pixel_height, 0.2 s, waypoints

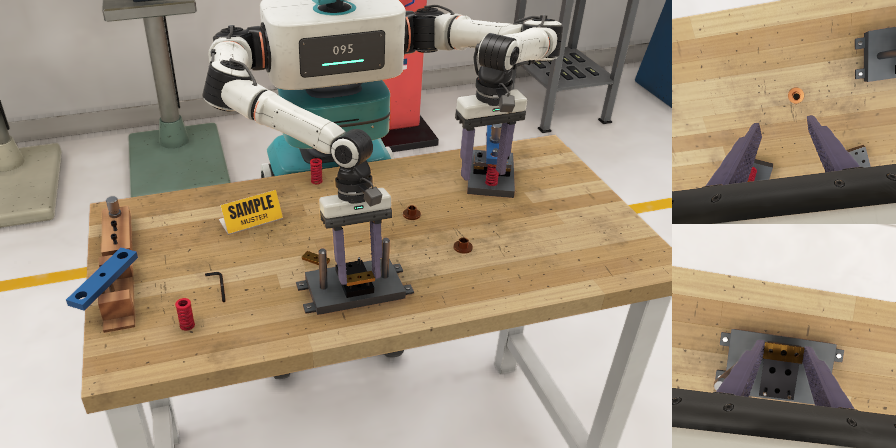R 33 907 1060, 5 98 -21, -97 0 -25, 57. L 295 788 1247, 0 100 0, -97 0 -25, 68. Base. Camera 976, -1 59 80, 100 1 0

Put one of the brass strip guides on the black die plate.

R358278055502500500494 L483170188500500500500 B500500500
